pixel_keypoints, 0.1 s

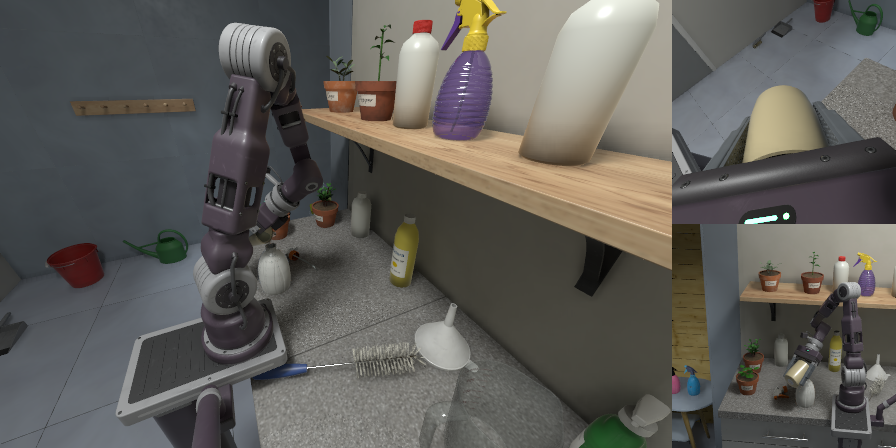R -247 29 665, -74 51 45, 19 -48 86, 79. Camera 513, 0 -87 -49

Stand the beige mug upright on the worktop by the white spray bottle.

R433478499396528505413501493
